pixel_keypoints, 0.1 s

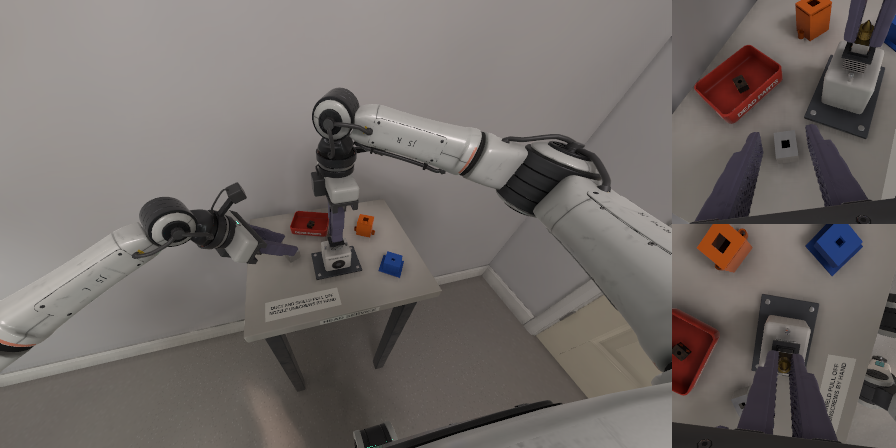R 0 21 517, 0 72 69, 25 67 -70, 13. L -127 51 559, 49 21 84, 69 50 -53, 46. Base. Camera 1269, 0 -72 -70

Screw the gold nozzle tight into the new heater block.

R499447497499501509499523487 L409517500456540500441518500 B500500500
